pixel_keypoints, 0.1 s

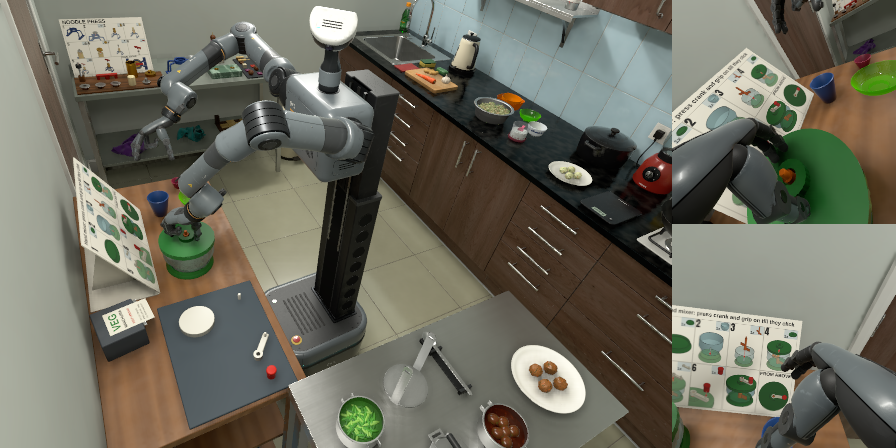R -609 -227 1415, -1 97 23, -97 5 -23, 90, tips 17 -7 124, 28 100 125, 6 100 125, -13 40 66. L -479 32 1331, -14 71 69, 95 29 -11, 64, tips 21 -6 123, 28 -90 124, 6 -84 124, -13 -41 63. Base. Camera 1892, 12 -74 -66

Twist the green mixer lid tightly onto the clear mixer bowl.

R316344499337399500299399499t500499500i500500500m500500500r500500499 L344474500361523499335510500t483504499i499506500m500500500r500501503 B500500500
